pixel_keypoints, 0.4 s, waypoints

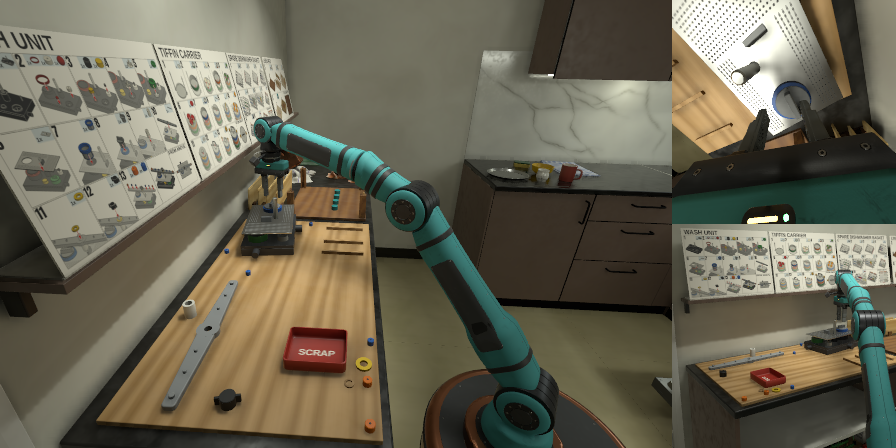R -227 -111 1231, -2 92 40, -96 -13 25, 44. Camera 579, 2 -91 -42

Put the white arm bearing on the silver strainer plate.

R436400432445455425429451431
